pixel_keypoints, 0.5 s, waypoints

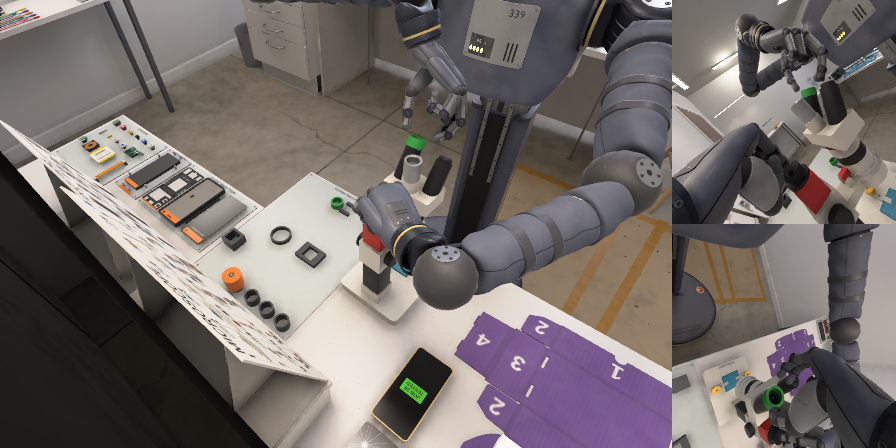R 152 -166 692, -28 83 48, 94 33 -2, 42, tips 14 18 124, 25 75 125, 6 75 125, -10 40 65, -22 40 58. L 72 -14 662, -21 15 97, 25 96 -9, 0, tips 21 -44 80, 17 -47 124, 6 -44 74, -10 -40 66, -22 -39 60. Base. Camera 754, -5 -66 -75

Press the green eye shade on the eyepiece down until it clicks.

R614252490569350502600365502t501500500i499500500m501500500r500500501l501499502 L570466502544498501541481502t501499501i499499500m500500500r500500500l500500501 B500500500
